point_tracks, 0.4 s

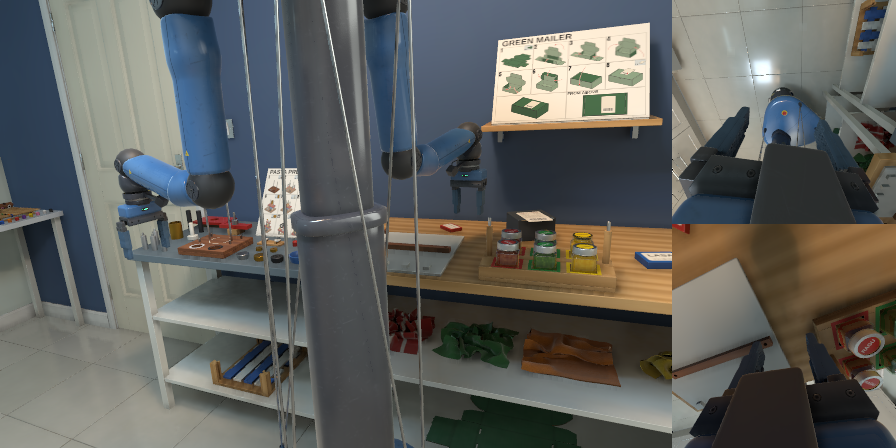R 400 -43 1399, 8 97 25, 81 9 -58, 61. L -496 63 1219, 7 96 26, 63 -25 74, 94. Base. Camera 1284, -7 -96 -26
0: (467.3, 169.2, 1.369)
1: (454.7, 207.8, 1.422)
2: (480.8, 209.6, 1.375)
10: (138.2, 202.6, 1.188)
11: (165.9, 241.1, 1.261)
12: (125.7, 253.4, 1.177)
base: (0.000, 0.000, 0.000)

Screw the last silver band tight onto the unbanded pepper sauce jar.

0: (436.2, 172.3, 1.434)
1: (424.3, 209.6, 1.482)
2: (449.8, 210.3, 1.448)
10: (138.2, 202.6, 1.188)
11: (166.0, 241.0, 1.261)
12: (125.7, 253.4, 1.177)
